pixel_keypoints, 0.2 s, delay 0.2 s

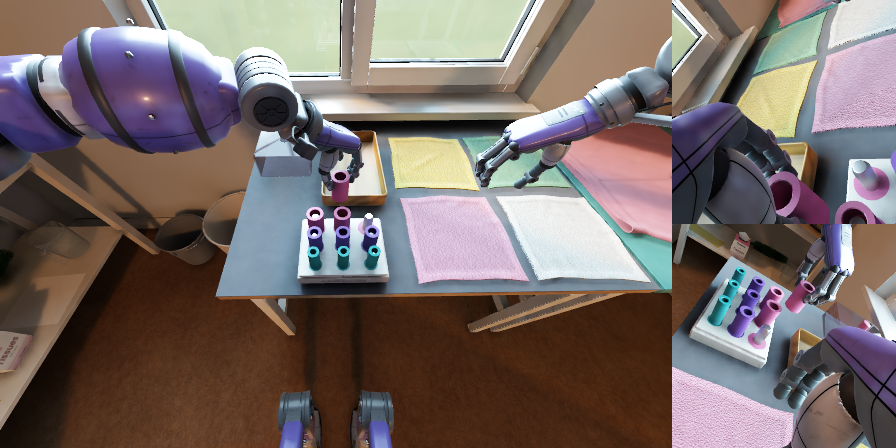R 310 -82 415, 0 57 82, -98 -16 12, 46, tips 15 17 125, 23 77 126, 6 77 125, -10 40 66. L 9 -92 463, 1 57 82, -81 49 -33, 31, tips 15 -23 125, 24 -69 126, 6 -69 125, -10 -42 56. Base. Head 0 55. Camera 492, 0 -57 -82

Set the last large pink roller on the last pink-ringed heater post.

R717341500682437501649429499t500500500m500499500r500500500 L543377468527461478540447472t501488498i499506499m500506498r500500500 B500500500 E499500
